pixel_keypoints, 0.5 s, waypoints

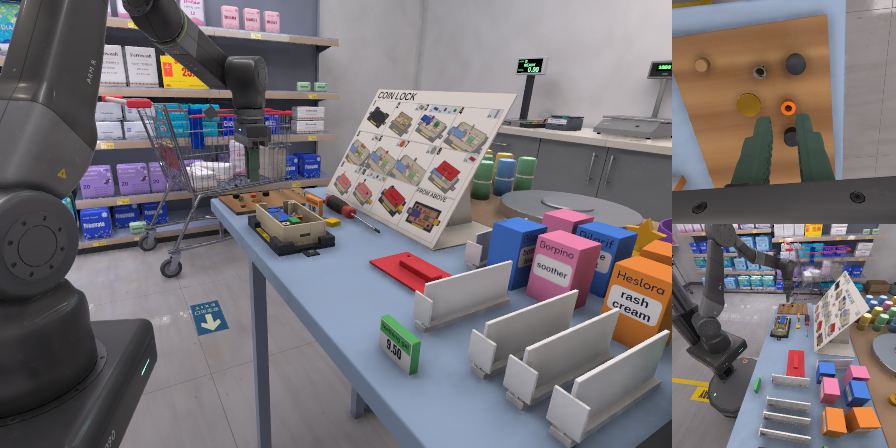R -199 -117 925, -3 95 33, -48 -30 83, 18. Base. Camera 266, 3 -94 -33

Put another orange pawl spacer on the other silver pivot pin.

R414354506419432507414427507 B500500500
